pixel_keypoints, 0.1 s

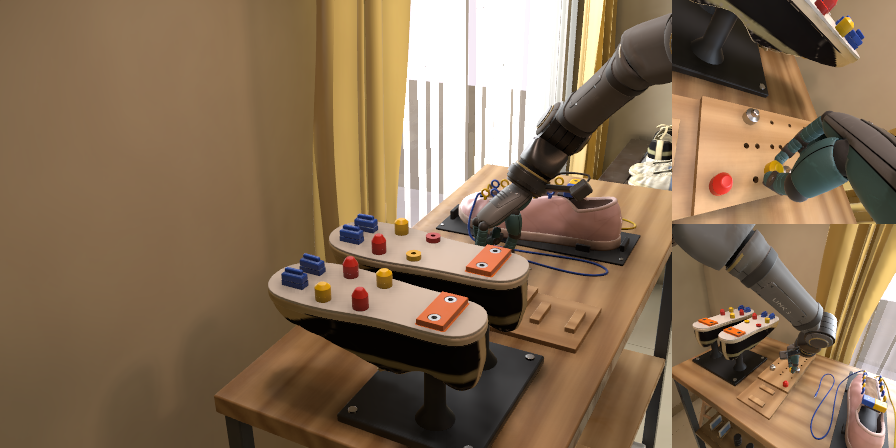R 239 55 1167, 6 91 42, -97 15 -18, 4, tips 13 28 104, 13 53 105, 5 36 54. Base. Camera 612, -6 -91 -42

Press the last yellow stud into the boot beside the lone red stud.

R654394468658509469645513469t502518493i503482493m500500500 B500500500
